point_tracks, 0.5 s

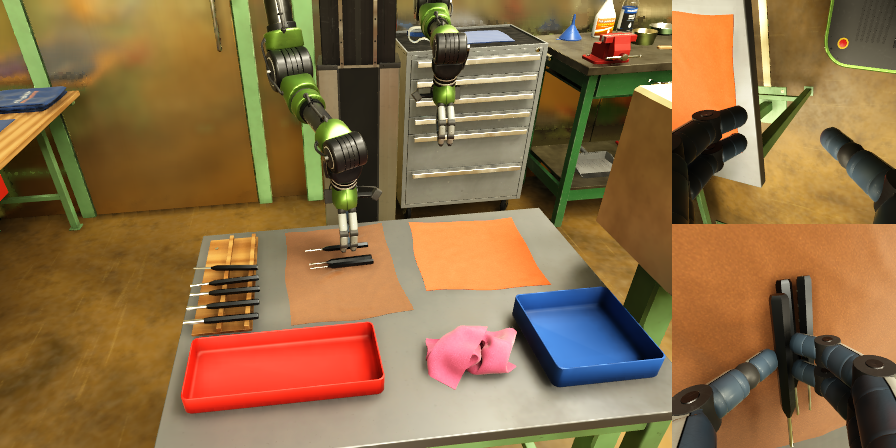R 27 45 1161, 7 95 29, 11 28 -95, 8, tips 0 -13 145, 12 12 147, -12 12 147. L 288 -230 1338, 3 97 24, 4 -24 97, 55, tips 0 37 146, 12 -36 147, -12 -36 147. Base. Camera 1560, -4 -84 -54
0: (343.1, 192.3, 1.126)
1: (345.7, 240.3, 1.174)
2: (347.3, 244.2, 1.147)
3: (0.000, -0.013, 0.145)
4: (0.012, 0.012, 0.147)
5: (-0.012, 0.012, 0.147)
10: (442.8, 91.5, 1.310)
11: (439.6, 136.6, 1.375)
12: (444.3, 138.6, 1.302)
13: (0.000, 0.037, 0.146)
14: (0.012, -0.036, 0.147)
15: (-0.012, -0.036, 0.147)
base: (0.000, 0.000, 0.000)

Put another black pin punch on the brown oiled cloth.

0: (345.5, 197.9, 1.132)
1: (348.1, 245.7, 1.178)
2: (349.4, 248.6, 1.159)
3: (0.000, 0.003, 0.138)
4: (0.012, 0.000, 0.142)
5: (-0.012, -0.002, 0.141)
10: (442.7, 91.5, 1.310)
11: (439.5, 136.5, 1.375)
12: (444.3, 138.6, 1.302)
